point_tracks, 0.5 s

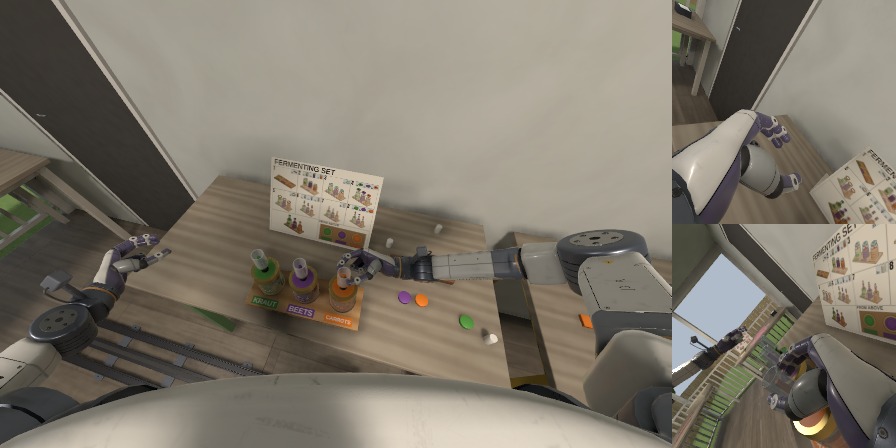R 27 137 611, -84 47 -26, -53 -67 52, 32, tips 16 22 125, 24 69 126, 6 69 125, -10 43 56, -22 42 51. L -461 58 580, 56 -38 73, 80 48 -37, 45, tips 15 -17 125, 23 -77 125, 6 -76 125, -10 -40 66, -22 -39 60. Base. Head 0 52. Camera 768, 0 -62 -79
0: (379.7, 251.1, 0.643)
1: (350.2, 280.7, 0.598)
2: (339.7, 265.8, 0.625)
3: (0.016, 0.022, 0.125)
4: (0.024, 0.069, 0.126)
5: (0.006, 0.069, 0.125)
6: (-0.010, 0.043, 0.056)
7: (-0.022, 0.042, 0.051)
10: (94.6, 270.2, 0.493)
11: (163.6, 252.0, 0.568)
12: (151.0, 239.2, 0.592)
13: (0.015, -0.017, 0.125)
14: (0.023, -0.077, 0.125)
15: (0.006, -0.076, 0.125)
16: (-0.010, -0.040, 0.066)
17: (-0.022, -0.039, 0.060)
base: (0.000, 0.000, 0.000)
head: (-0.002, 0.907)

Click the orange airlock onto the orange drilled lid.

0: (379.8, 251.8, 0.642)
1: (352.5, 284.5, 0.592)
2: (337.8, 263.8, 0.630)
3: (0.015, 0.013, 0.124)
4: (0.024, 0.081, 0.125)
5: (0.006, 0.081, 0.125)
6: (-0.010, 0.041, 0.060)
7: (-0.021, 0.040, 0.054)
10: (94.5, 270.5, 0.492)
11: (163.6, 252.3, 0.568)
12: (151.0, 239.5, 0.592)
15: (0.006, -0.077, 0.125)
16: (-0.010, -0.040, 0.067)
17: (-0.021, -0.039, 0.060)
